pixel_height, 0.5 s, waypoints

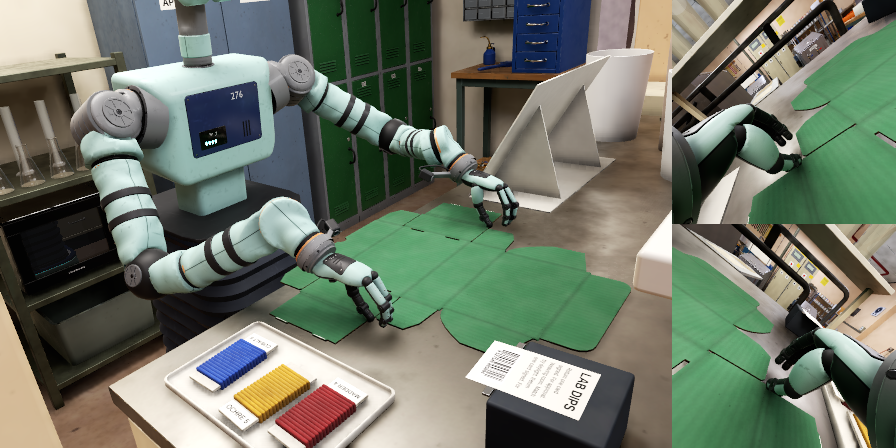R 21 437 663, 35 93 -13, 62 -34 -71, 23, tips 12 21 104, 18 56 106, 3 57 105. L 282 437 965, 16 93 -33, -76 33 56, 22, tips 12 -22 105, 18 -57 106, 4 -57 105. Base. Camera 456, -4 39 92, 100 9 0

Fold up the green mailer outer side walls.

R345303015505500505504t501496501i500500500 L465216015505500507505t501505500i500500500m500500500 B500500500
